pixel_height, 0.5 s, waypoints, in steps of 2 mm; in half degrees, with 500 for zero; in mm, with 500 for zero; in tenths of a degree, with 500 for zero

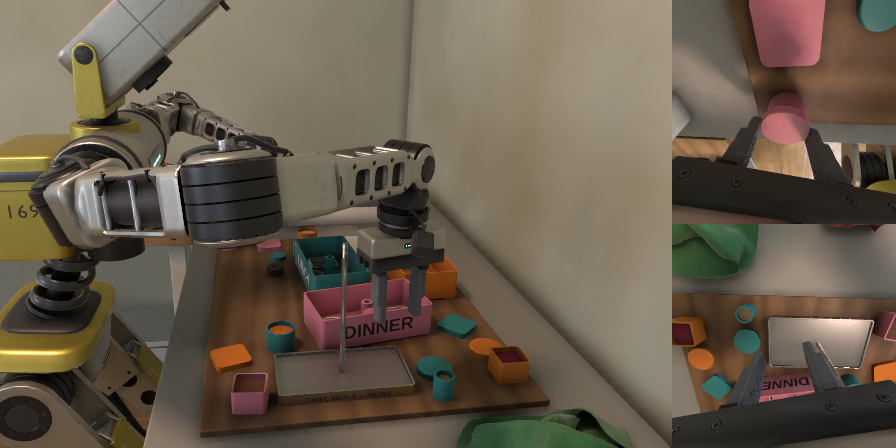R 93 386 726, 0 100 0, -92 0 -40, 45. L -240 471 1272, -37 93 4, -12 0 -99, 54. Base. Camera 1310, 1 34 94, 100 -2 0

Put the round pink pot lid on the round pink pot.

R396309462 L229232414501500500490 B500500500
